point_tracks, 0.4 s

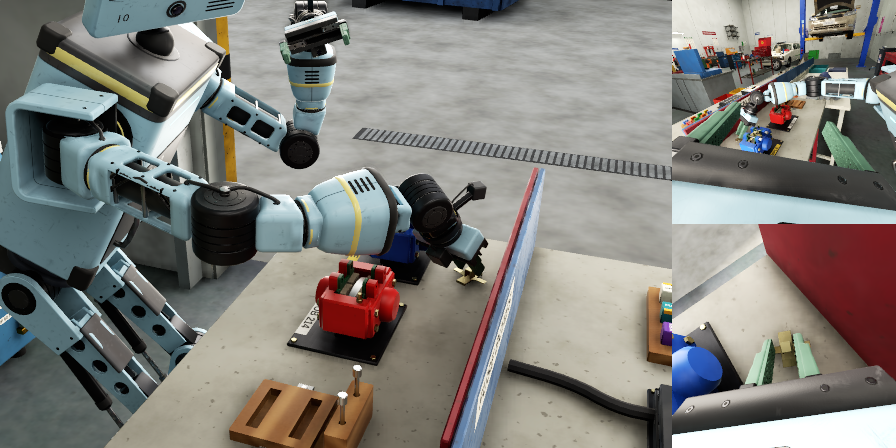R 233 71 1327, 46 50 73, 70 30 -65, 26. L -39 -344 1485, 8 51 -85, -95 28 9, 110. Base. Camera 1573, 0 -89 -45
0: (443.5, 230.0, 1.239)
1: (457.6, 259.3, 1.342)
2: (479.3, 268.2, 1.312)
10: (311.8, 28.7, 1.587)
11: (283.3, 56.9, 1.490)
12: (346.7, 36.7, 1.479)
base: (0.000, 0.000, 0.000)

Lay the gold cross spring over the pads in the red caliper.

0: (443.1, 231.3, 1.240)
1: (463.3, 262.9, 1.334)
2: (472.9, 266.8, 1.321)
10: (311.7, 28.7, 1.587)
11: (283.2, 56.9, 1.490)
12: (346.7, 36.6, 1.479)
